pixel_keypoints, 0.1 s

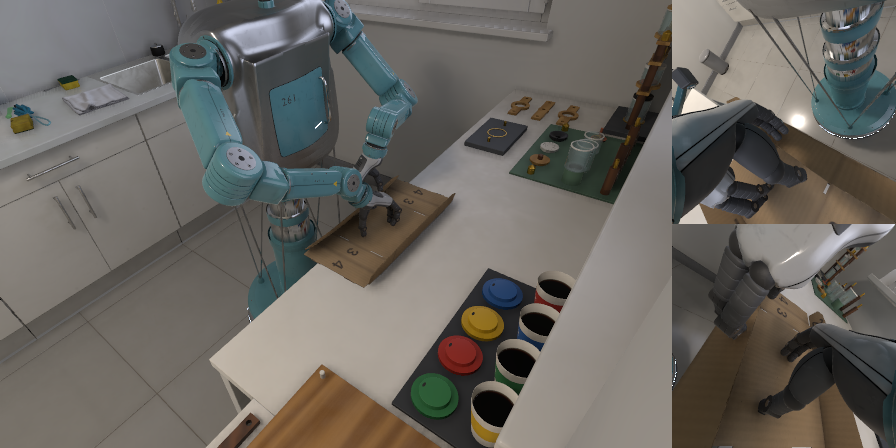R 115 4 1139, 8 77 63, 86 -38 35, 74, tips 14 0 124, 21 90 125, 4 89 125. L 93 -84 1189, 36 62 70, 83 -56 7, 59, tips 15 -9 125, 21 -84 125, 4 -83 125. Base. Camera 743, -7 -77 -63

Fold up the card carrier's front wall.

R539453506524517504555496507t500502500i500499500m499507502 L520414500543448502524469500t500500500i501500500m499502500 B500500500
